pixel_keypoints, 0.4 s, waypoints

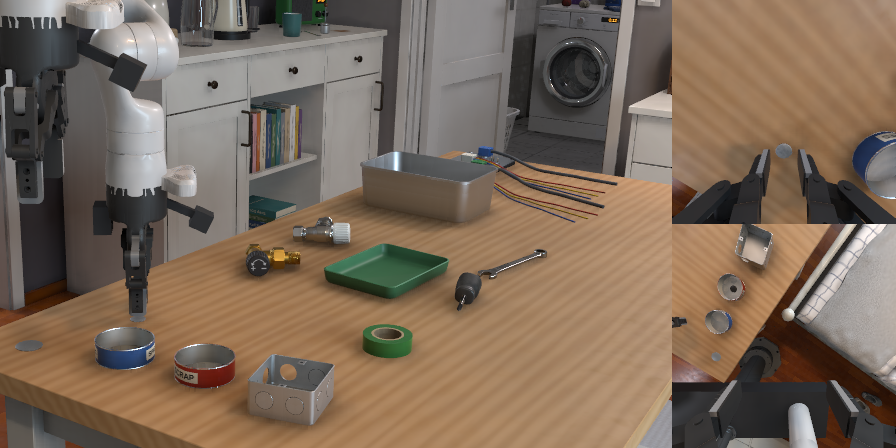R -271 -44 917, -4 96 29, 7 29 -95, 85. L -256 88 1291, -4 96 28, 14 29 -95, 30. Camera 501, 4 -96 -29

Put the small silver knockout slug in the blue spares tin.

R201232500 L301484503304626503302606502
